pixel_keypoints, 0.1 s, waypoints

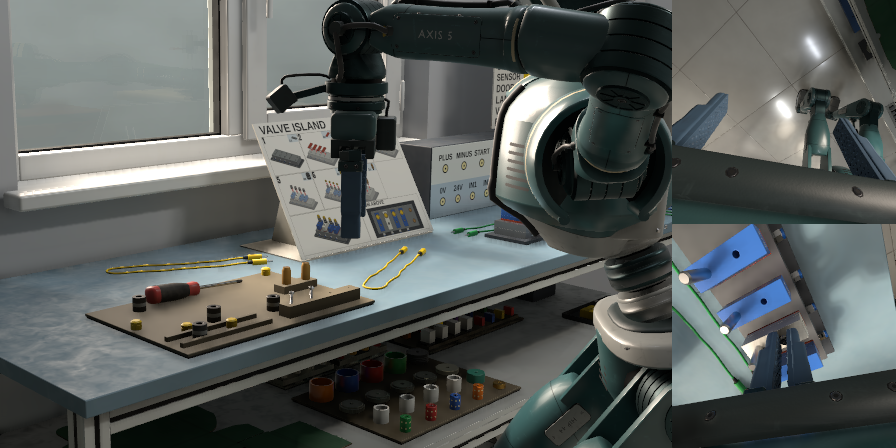R 444 -54 2176, -2 97 22, 53 20 -82, 8. L 20 -9 1094, -1 98 21, 8 -20 98, 110. Base. Camera 475, 1 -98 -21

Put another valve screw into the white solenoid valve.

R699384500695461499694463501 L519329500 B500500500
